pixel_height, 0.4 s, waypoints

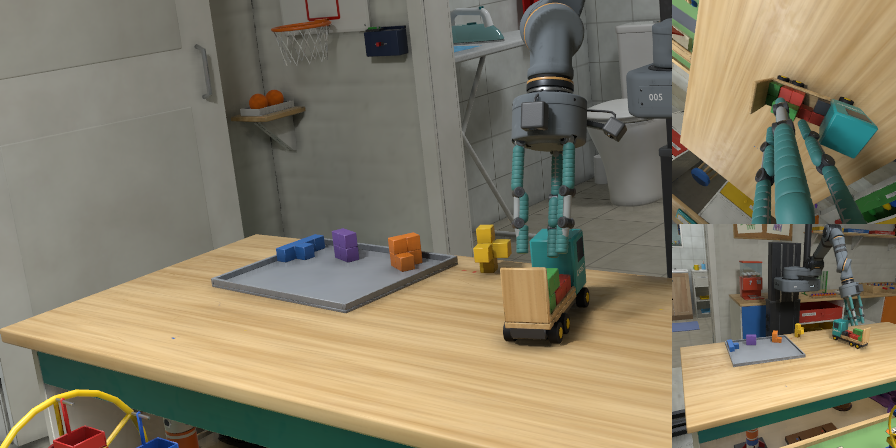R 231 413 1451, -17 92 -36, -55 22 81, 47. Base. Camera 533, -3 23 97, 99 12 0

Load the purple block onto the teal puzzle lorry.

R522198178503522498530
